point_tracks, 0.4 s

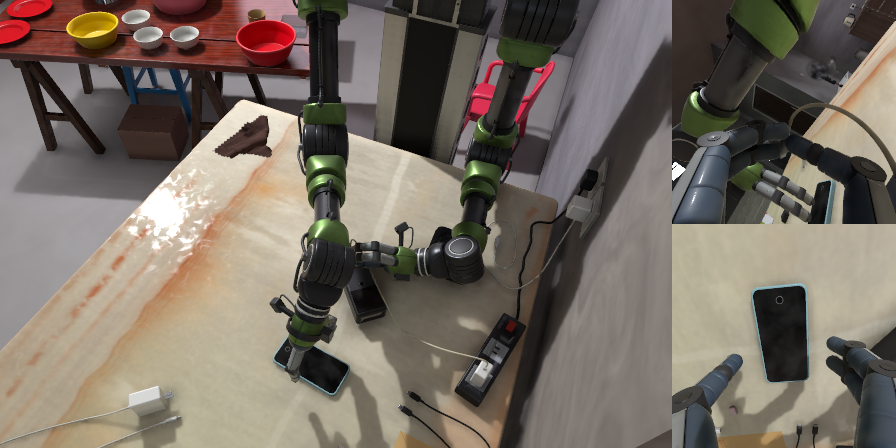R -50 253 959, -1 62 78, 50 -67 54, 92, tips 0 -55 146, 12 54 146, -12 54 147. L 27 64 999, -96 -13 -24, -27 29 92, 0, tips 0 10 129, 12 -3 131, -12 -10 131. Base. Camera 1752, 1 -62 -78
0: (307.6, 323.3, 0.865)
1: (294.1, 375.2, 0.929)
2: (324.4, 328.9, 0.989)
3: (0.000, -0.055, 0.146)
4: (0.012, 0.054, 0.146)
5: (-0.012, 0.054, 0.147)
10: (402.2, 260.7, 1.028)
11: (346.6, 255.1, 1.008)
12: (349.4, 252.8, 0.990)
13: (0.000, 0.010, 0.129)
14: (0.012, -0.003, 0.131)
15: (-0.012, -0.010, 0.131)
base: (0.000, 0.000, 0.000)

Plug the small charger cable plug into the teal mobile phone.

0: (307.8, 329.5, 0.884)
1: (294.6, 379.9, 0.947)
2: (324.4, 334.1, 1.008)
4: (0.012, 0.054, 0.147)
10: (401.8, 260.7, 1.027)
11: (346.2, 255.1, 1.008)
12: (349.0, 252.8, 0.989)
13: (0.000, 0.006, 0.127)
14: (0.012, 0.001, 0.128)
15: (-0.012, -0.006, 0.129)
base: (0.000, 0.000, -0.001)
